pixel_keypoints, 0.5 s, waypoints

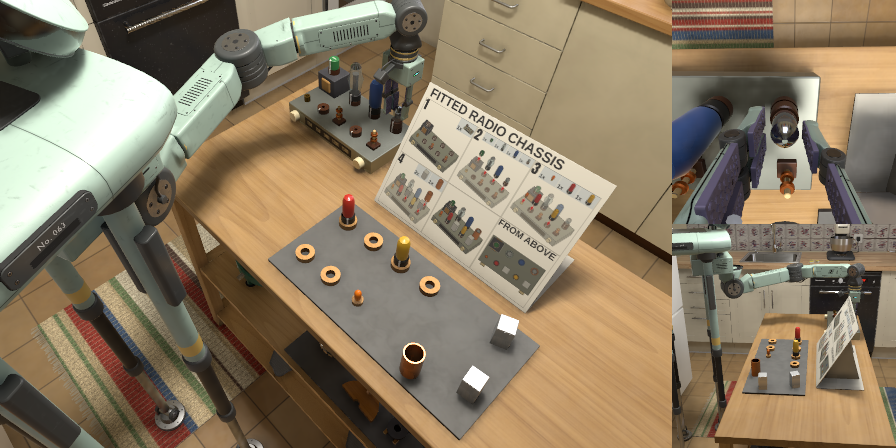R 153 -286 1255, 0 63 77, 68 57 -47, 33. Base. Camera 908, 0 -63 -77

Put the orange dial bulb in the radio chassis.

R560260444548320446563332451 B499500500
